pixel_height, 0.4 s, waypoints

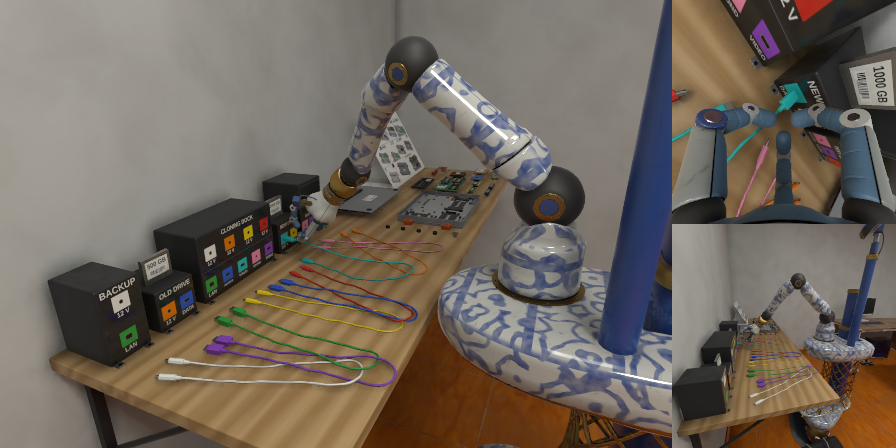R -115 430 1134, -61 73 31, 7 -34 94, 19, tips 0 -18 132, 15 8 132, -16 9 133. Base. Camera 494, -1 34 94, 100 4 0

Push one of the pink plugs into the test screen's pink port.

R313220094500500499499t500500501i499500500m500500500 B501500500
